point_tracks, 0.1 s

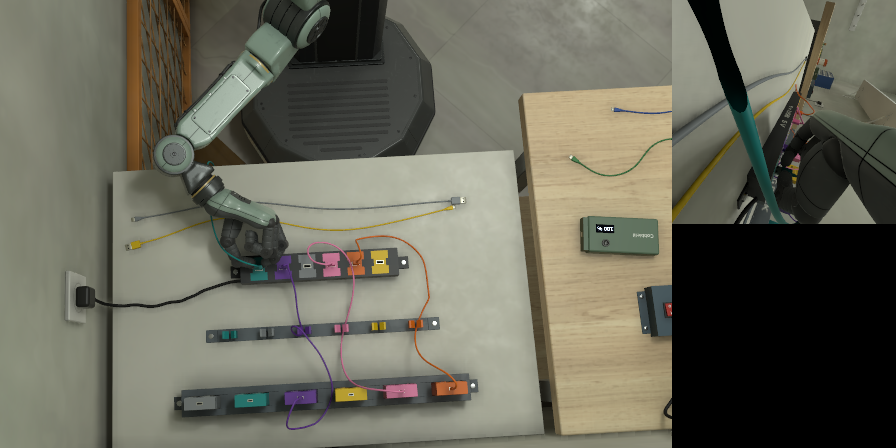R -143 83 1389, 11 97 22, 99 -11 0, 1, tips 20 41 129, 24 68 133, 8 54 76, -13 52 68. Base. Camera 2269, 0 -20 -98
0: (249.9, 205.1, 1.362)
1: (253.1, 268.0, 1.389)
2: (264.2, 266.7, 1.389)
3: (0.020, 0.041, 0.129)
4: (0.024, 0.068, 0.133)
5: (0.008, 0.054, 0.076)
6: (-0.013, 0.052, 0.068)
base: (0.000, 0.000, 0.000)

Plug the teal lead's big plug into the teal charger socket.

0: (248.9, 205.9, 1.364)
1: (252.7, 268.6, 1.390)
2: (263.2, 267.4, 1.390)
3: (0.025, 0.062, 0.118)
4: (0.029, 0.047, 0.119)
5: (0.008, 0.054, 0.075)
